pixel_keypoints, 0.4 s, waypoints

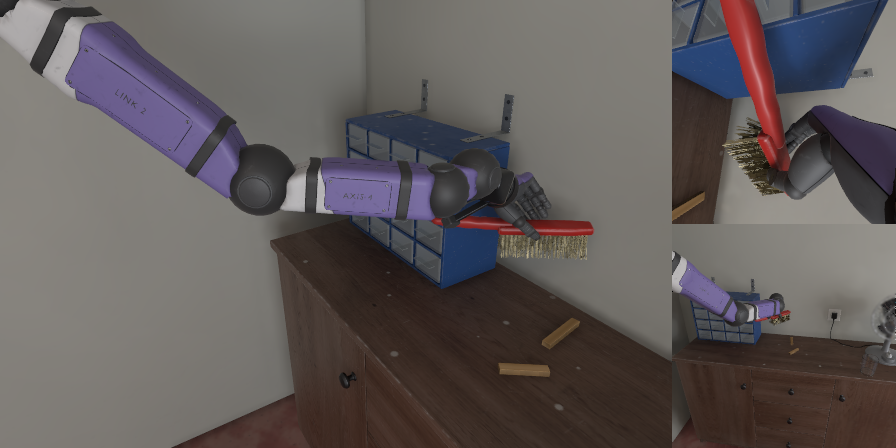R 359 2 835, 70 65 29, 17 -56 81, 30, tips 15 21 122, 21 66 123, 5 66 123, -13 59 119, -27 60 108. Camera 579, -5 -89 -44

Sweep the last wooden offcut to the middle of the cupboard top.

R651463520691534527688518512t501527491i500484496m500487495l500500500
